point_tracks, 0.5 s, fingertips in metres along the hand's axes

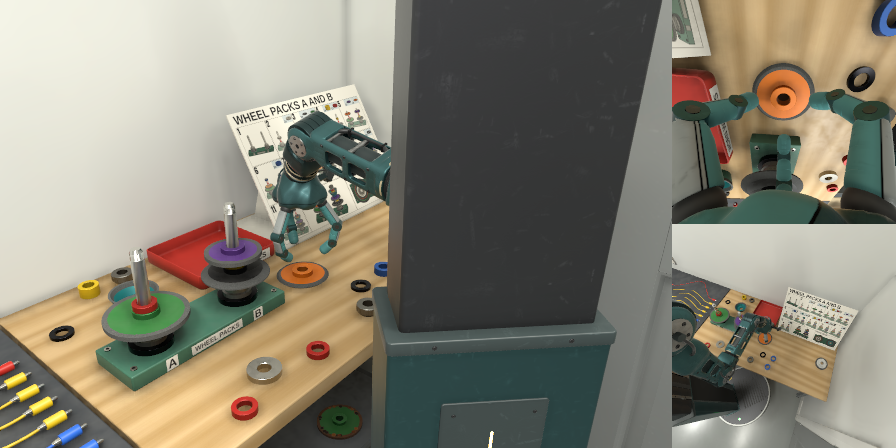R -64 45 1066, 2 91 41, 43 36 -83, 65, tips 0 -41 148, 35 20 147, -35 20 148. Base. Camera 541, -1 -91 -41
0: (298.3, 186.8, 1.018)
1: (292.6, 238.2, 1.102)
2: (309.9, 256.3, 1.031)
3 thumb: (0.000, -0.041, 0.148)
4 index: (0.035, 0.020, 0.147)
5 middle: (-0.035, 0.020, 0.148)
base: (0.000, 0.000, 0.000)

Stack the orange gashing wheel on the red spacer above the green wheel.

0: (298.7, 193.1, 1.023)
1: (293.0, 243.5, 1.107)
2: (310.0, 261.9, 1.038)
3 thumb: (0.000, -0.040, 0.148)
4 index: (0.035, 0.021, 0.148)
5 middle: (-0.035, 0.020, 0.147)
